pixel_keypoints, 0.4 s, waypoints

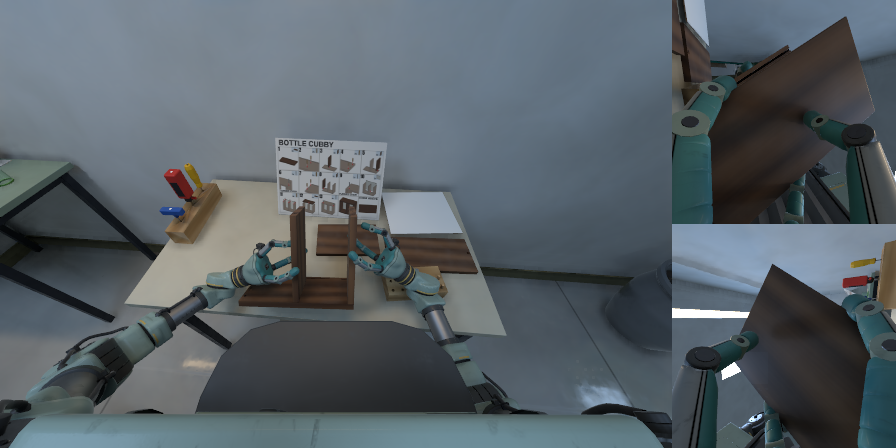R 57 41 601, -80 -59 -14, -60 76 22, 114, tips 0 -40 150, 78 22 143, -72 20 146. L -110 86 611, 92 -37 -12, -39 -89 -23, 98, tips 0 32 150, 70 -18 147, -65 -15 148. Base. Head 0 49. Camera 687, 0 -66 -75

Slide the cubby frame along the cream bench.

R554558503535496503507545500t500500500i438487502m558487499 L422567503451520503468568500t500498500i438512496m561513491 B500500500
